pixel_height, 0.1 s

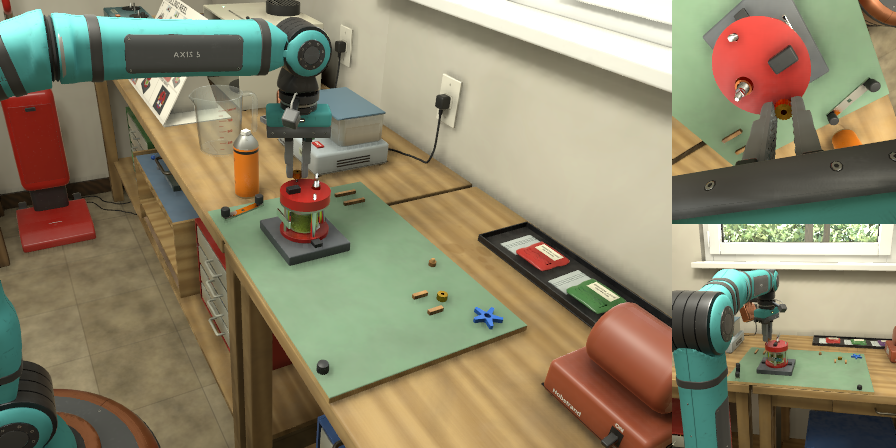R -44 479 972, 0 100 0, -99 0 -13, 16. Camera 621, 3 52 85, 100 -6 0

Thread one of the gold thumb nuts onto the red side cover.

R296173135500500500484
